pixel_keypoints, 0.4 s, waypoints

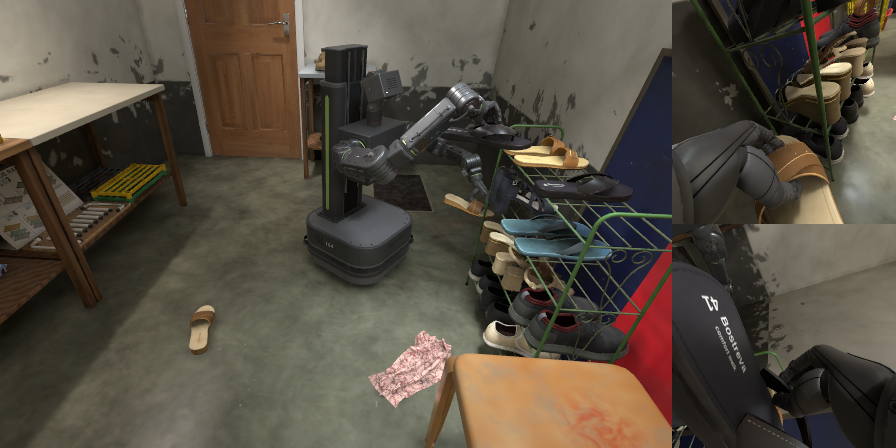R 484 -305 1144, 62 63 47, 35 -76 55, 1, tips 12 34 104, 18 48 105, 3 48 105, -11 44 102, -23 45 92. L 638 -79 1639, -25 91 32, -80 -39 46, 30, tips 14 -19 104, 17 -65 105, 3 -58 104, -10 -59 102, -23 -69 91. Base. Camera 1166, 1 -85 -53

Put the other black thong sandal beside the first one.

R635308497651354500652351495t497515494i499492497m500497499r500499500l500500500 L649435500635471498642475502t499493499i500505500m500500500r500502499l500502500 B500500500
